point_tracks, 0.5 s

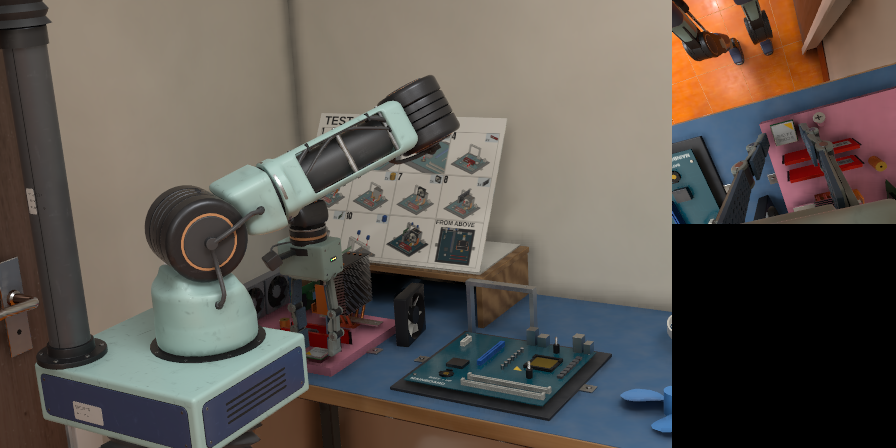R -32 201 1869, 8 96 27, -83 -8 55, 54. Base. Camera 726, -8 -96 -27
0: (310.8, 273.1, 1.837)
1: (334.4, 341.8, 1.848)
2: (299.5, 335.7, 1.889)
base: (0.000, 0.000, 0.000)

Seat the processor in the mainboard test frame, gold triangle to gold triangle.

0: (311.4, 275.4, 1.838)
1: (329.5, 343.2, 1.855)
2: (304.4, 338.7, 1.885)
